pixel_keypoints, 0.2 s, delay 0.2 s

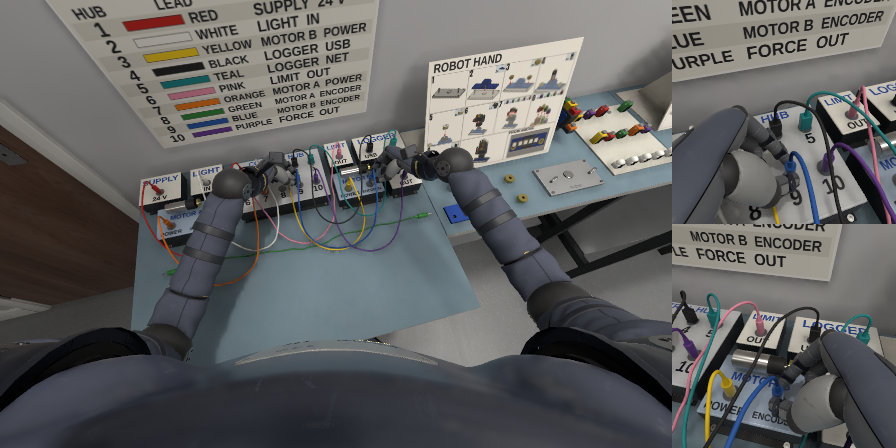R 99 -126 728, -57 45 69, -16 -88 44, 1, tips 15 36 124, 16 59 126, 7 45 63, -10 43 56, -22 42 51. L -106 -121 727, 56 24 79, 24 86 -44, 1, tips 15 -36 125, 16 -59 126, 7 -45 64, -10 -43 56, -22 -42 51. Base. Head 0 63. Camera 667, 0 -45 -89

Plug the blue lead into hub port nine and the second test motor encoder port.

R568389513536434514534428509t504530487i506469485m500500501r500500499l501500500 L426406512461437513460431508t503477491i504523491m500500500r500500500l500500500 B500500500
